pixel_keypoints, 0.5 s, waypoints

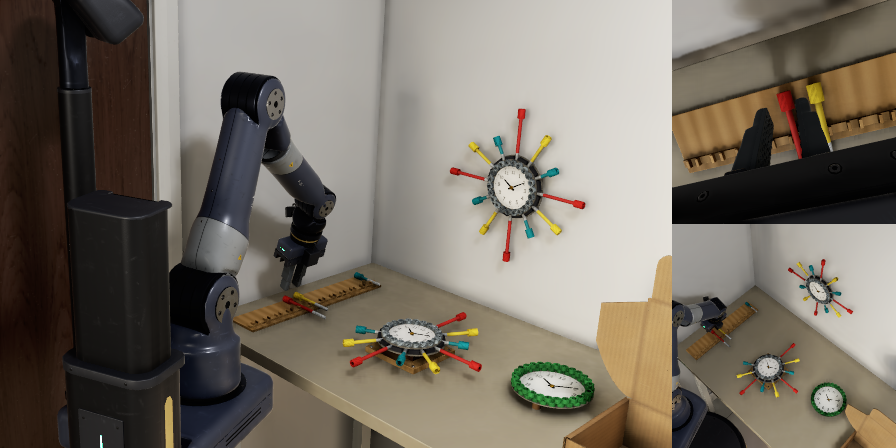R -101 131 1963, -26 82 51, 72 -19 67, 24. Camera 1607, 4 -95 -31

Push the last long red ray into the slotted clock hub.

R463544511
